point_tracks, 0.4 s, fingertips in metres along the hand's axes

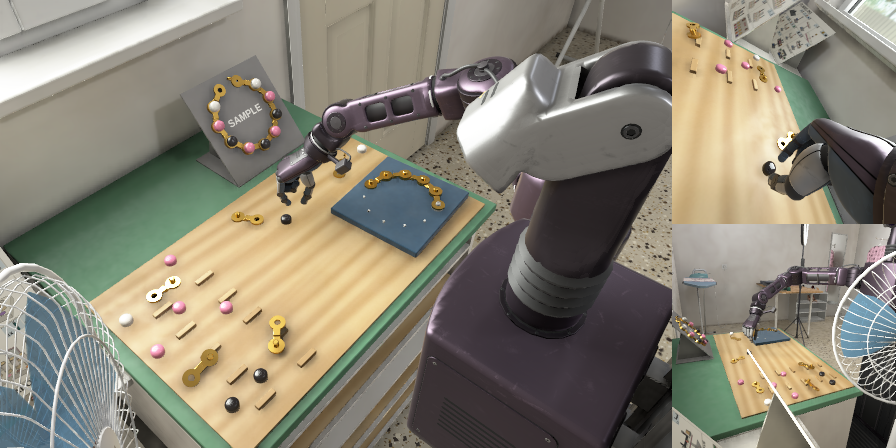R -79 -47 1058, 1 71 71, -100 7 -5, 9, tips 12 24 104, 13 55 105, 5 36 62, -9 34 56, -18 33 50. Base. Camera 793, 0 -70 -71
0: (290.5, 150.8, 0.973)
1: (302.1, 198.9, 1.058)
2: (287.7, 199.8, 1.057)
3 thumb: (0.012, 0.024, 0.104)
4 index: (0.013, 0.055, 0.105)
5 middle: (0.005, 0.036, 0.062)
6 ring: (-0.009, 0.034, 0.056)
7 little: (-0.018, 0.033, 0.050)
base: (0.000, 0.000, 0.000)

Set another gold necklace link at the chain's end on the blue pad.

0: (272.9, 149.0, 0.976)
1: (285.4, 198.7, 1.059)
2: (271.6, 196.4, 1.064)
3 thumb: (0.012, 0.025, 0.104)
4 index: (0.013, 0.054, 0.105)
5 middle: (0.005, 0.036, 0.063)
